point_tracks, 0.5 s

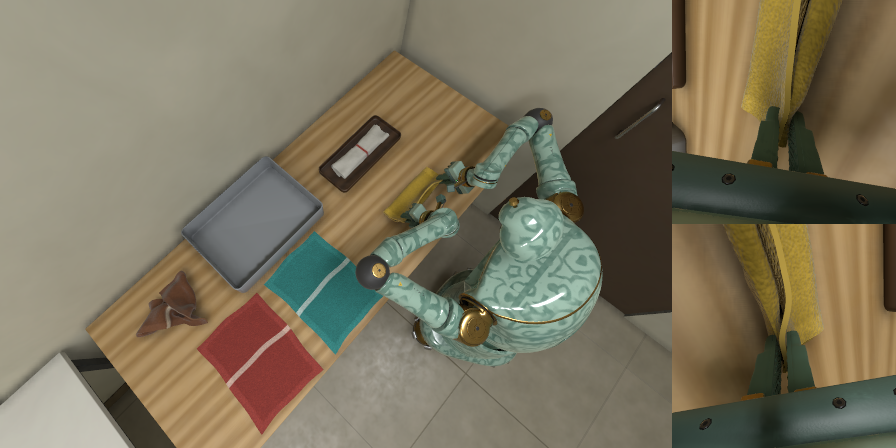R 395 -168 1254, -40 -7 91, -59 -74 -31, 8. L 252 -23 1205, -38 -10 92, 63 70 33, 11. Base. Camera 1180, -2 -33 -94
0: (464.1, 176.3, 1.144)
1: (441.8, 181.2, 1.258)
2: (438.2, 175.4, 1.249)
10: (425.7, 219.5, 1.095)
11: (407.2, 219.6, 1.210)
12: (402.5, 213.6, 1.200)
base: (0.000, 0.000, 0.000)

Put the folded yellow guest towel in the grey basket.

0: (465.1, 168.2, 1.093)
1: (440.6, 172.2, 1.205)
2: (437.3, 166.4, 1.195)
10: (425.0, 212.7, 1.044)
11: (404.1, 211.4, 1.157)
12: (400.2, 206.2, 1.147)
